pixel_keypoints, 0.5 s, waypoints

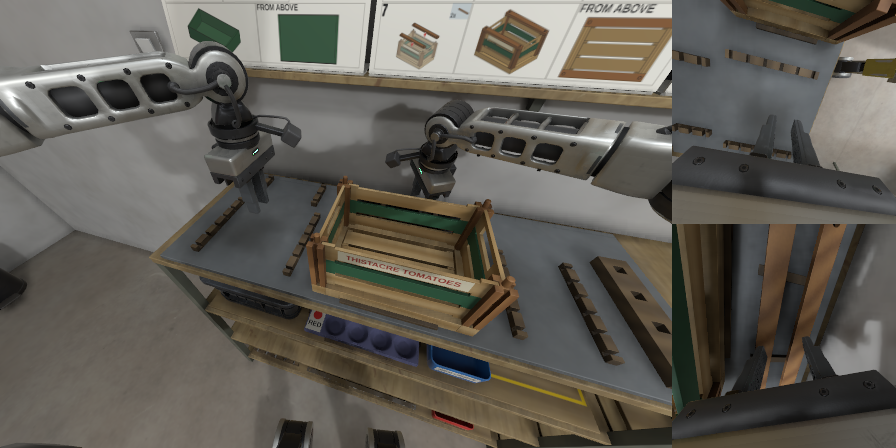R 210 -59 559, 8 53 84, -15 -83 54, 50. L -150 -43 432, 0 71 70, -29 67 -68, 22. Base. Camera 425, 0 -71 -70

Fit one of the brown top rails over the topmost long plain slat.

R588414534577489501575461515 L403375500 B500500500
